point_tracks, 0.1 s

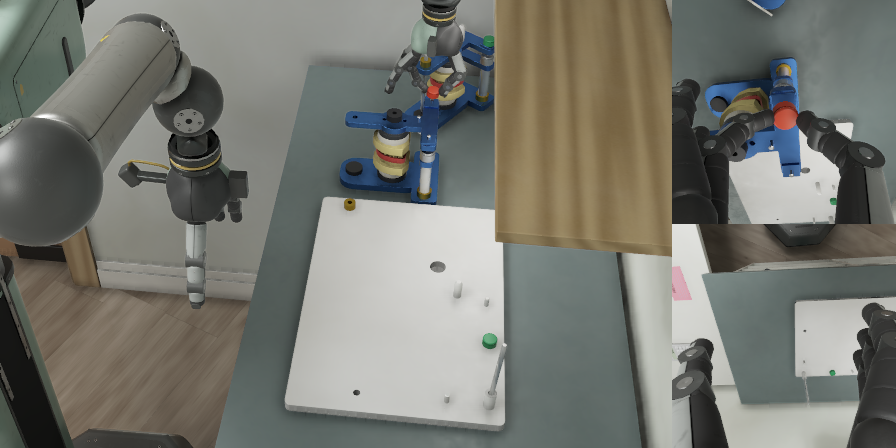R -161 34 1178, 0 72 70, 9 -69 72, 126, tips 0 -75 145, 23 74 147, 0 74 147, -23 74 147. L 181 -256 1747, 0 72 69, 96 20 -21, 18, tips 0 20 145, 23 -78 145, 0 -15 146, -23 -78 145. Base. Camera 1223, 0 -72 -70
0: (197.7, 178.4, 1.095)
1: (196.0, 293.2, 1.126)
2: (217.6, 210.4, 1.231)
3: (0.000, -0.075, 0.145)
4: (0.023, 0.074, 0.147)
5: (0.000, 0.074, 0.147)
6: (-0.023, 0.074, 0.147)
10: (436.7, 30.5, 1.664)
11: (442.0, 87.6, 1.743)
12: (422.2, 84.1, 1.751)
13: (0.000, 0.020, 0.145)
14: (0.023, -0.078, 0.145)
15: (0.000, -0.015, 0.146)
16: (-0.023, -0.078, 0.145)
base: (0.000, 0.000, 0.000)

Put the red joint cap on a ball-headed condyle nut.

0: (197.8, 178.3, 1.095)
1: (196.3, 293.1, 1.126)
2: (217.8, 210.2, 1.231)
10: (436.1, 31.6, 1.666)
11: (437.6, 87.9, 1.747)
12: (425.5, 85.8, 1.751)
13: (0.000, 0.010, 0.141)
14: (0.023, -0.078, 0.146)
15: (0.000, -0.001, 0.141)
